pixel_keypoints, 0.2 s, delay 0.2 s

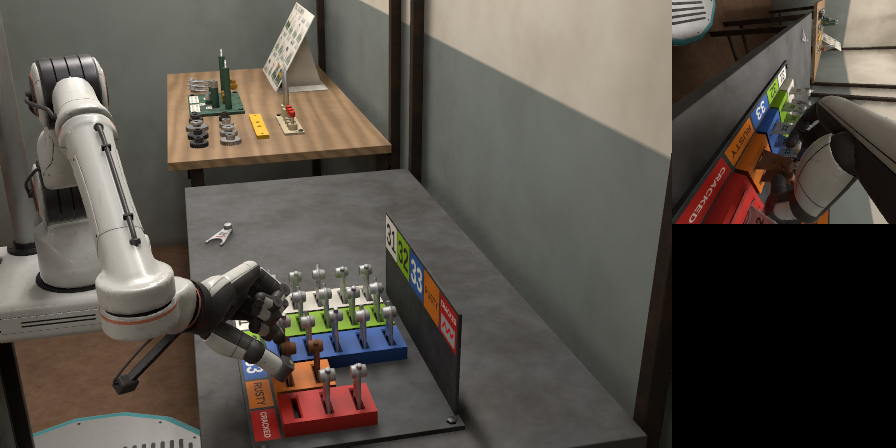R -66 184 1124, 77 52 37, -18 -38 91, 29, tips 23 30 157, 23 101 157, 9 61 100, -14 60 85, -31 57 78. Base. Camera 665, -2 -92 -38

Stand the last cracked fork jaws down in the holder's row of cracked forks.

R370559536431645540424621542t500500499i500501500m500500504r500497508l502498506 B500500500
